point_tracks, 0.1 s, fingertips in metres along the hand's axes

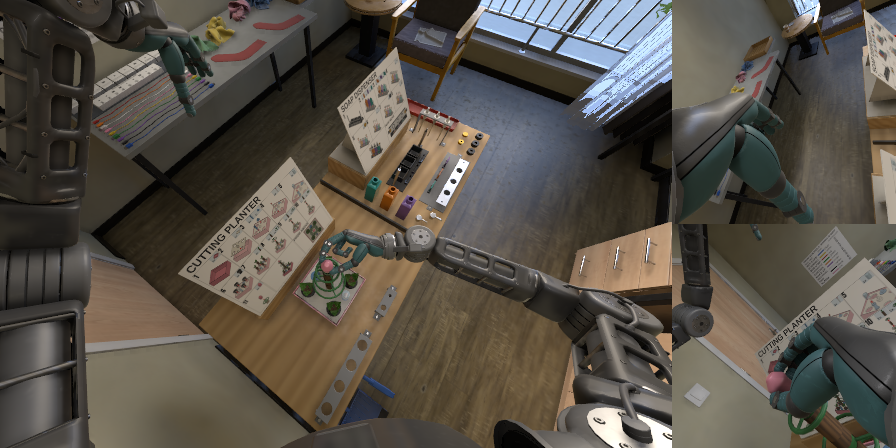R -17 96 534, -76 64 -13, -65 -72 22, 20, tips 15 28 124, 23 64 125, 7 63 125, -10 43 55. L -271 -265 440, 0 41 91, -1 91 -41, 96, tips 15 12 123, 21 -106 124, 4 -106 125, -13 -107 122. Base. Head -10 66. Camera 894, 0 -41 -91
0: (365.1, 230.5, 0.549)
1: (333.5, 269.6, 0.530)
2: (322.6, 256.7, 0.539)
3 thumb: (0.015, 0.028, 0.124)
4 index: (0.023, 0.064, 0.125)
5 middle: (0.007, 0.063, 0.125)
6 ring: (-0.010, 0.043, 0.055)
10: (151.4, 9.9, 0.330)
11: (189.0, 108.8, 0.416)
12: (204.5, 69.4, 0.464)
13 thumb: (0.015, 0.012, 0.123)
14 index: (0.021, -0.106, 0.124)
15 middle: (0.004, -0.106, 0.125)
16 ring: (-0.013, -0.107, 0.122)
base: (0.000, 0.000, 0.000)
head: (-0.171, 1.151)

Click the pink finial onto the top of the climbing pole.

0: (364.8, 231.3, 0.555)
1: (331.5, 267.7, 0.536)
2: (324.6, 259.6, 0.542)
3 thumb: (0.016, 0.054, 0.114)
4 index: (0.022, 0.050, 0.121)
5 middle: (0.006, 0.050, 0.120)
10: (151.5, 9.6, 0.330)
11: (189.1, 108.5, 0.416)
12: (204.6, 69.2, 0.464)
head: (-0.168, 1.150)
